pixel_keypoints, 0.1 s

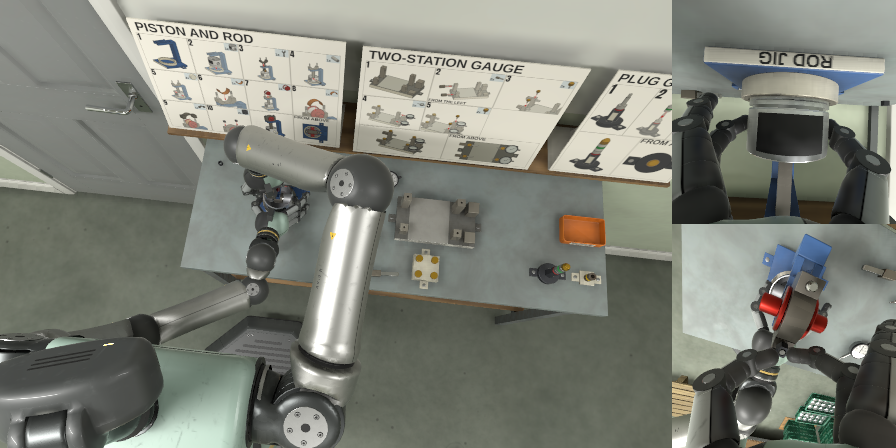R -167 -89 1155, -1 26 97, 95 -31 9, 7, tips 0 -15 130, 23 99 132, 0 10 131, -23 102 130. L -161 -74 1320, 11 -70 71, -99 -13 3, 77, tips 0 52 145, 23 -78 145, 0 -43 144, -23 -77 145. Base. Camera 1307, 0 -27 -96

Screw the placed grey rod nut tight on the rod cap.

R426421501429446502437448499t500504497i500498501m500495497r500495504 L434504500429457500457462500t500485500i500499500m500521496r500500500 B500500500
